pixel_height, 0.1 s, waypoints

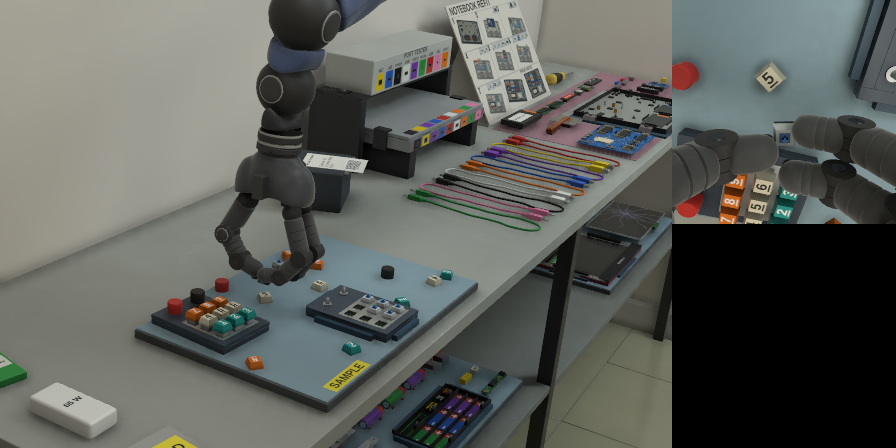R -57 586 1261, -6 99 -9, 91 2 -42, 4, tips 0 -15 159, 15 14 161, -15 8 158. Base. Camera 654, 3 37 93, 100 -7 0

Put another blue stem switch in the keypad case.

R316289067500508499496t500505497i500494497m500500500 B500500500
